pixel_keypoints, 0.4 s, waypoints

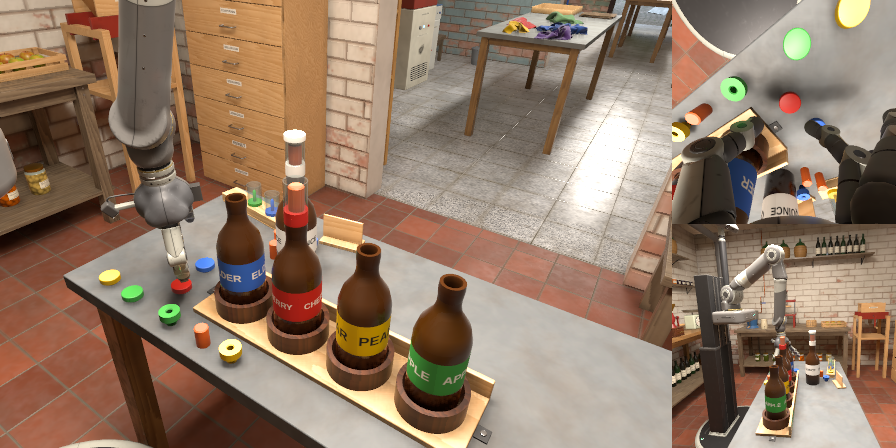R -302 67 910, 3 83 56, -33 -52 79, 56, tips 0 -40 176, 30 124 157, 0 39 178, -30 125 157. Camera 612, 3 -85 -52

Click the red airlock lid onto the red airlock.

R328491526343585524340547527t500500500i500500500m500500500r500501500
